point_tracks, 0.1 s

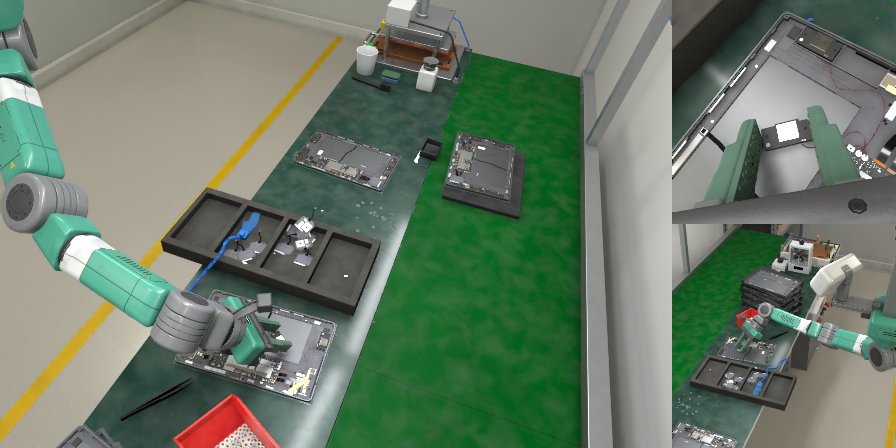R -106 206 891, 53 28 80, 51 64 -57, 36. Base. Camera 807, 8 -70 -71
0: (231.6, 327.8, 0.795)
1: (270.8, 323.6, 0.907)
2: (284.3, 347.1, 0.875)
base: (0.000, 0.000, 0.000)

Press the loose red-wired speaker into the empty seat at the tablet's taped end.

0: (236.3, 321.1, 0.796)
1: (279.1, 323.9, 0.901)
2: (287.7, 347.5, 0.868)
